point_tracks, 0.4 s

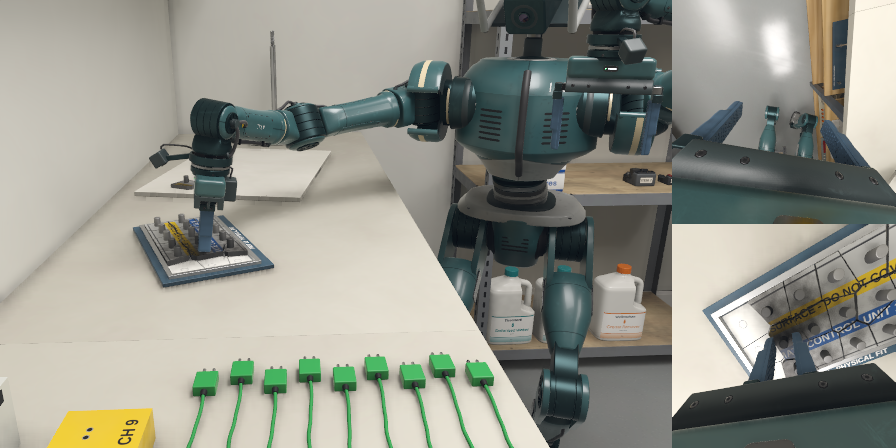R -225 29 1036, -14 95 29, -22 -31 92, 24. L 383 -118 882, 0 95 31, -94 -11 33, 110. Base. Camera 391, 0 -95 -31
0: (209.0, 171.8, 1.002)
1: (203.7, 244.4, 1.016)
2: (203.3, 235.7, 1.057)
10: (610.2, 56.7, 0.844)
11: (551.2, 139.2, 0.903)
12: (647.8, 145.2, 0.860)
base: (0.000, 0.000, 0.000)

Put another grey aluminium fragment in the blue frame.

0: (208.3, 154.5, 1.001)
1: (203.0, 227.4, 1.016)
2: (202.6, 219.3, 1.056)
10: (610.3, 56.6, 0.844)
11: (551.3, 139.2, 0.903)
12: (647.9, 145.1, 0.860)
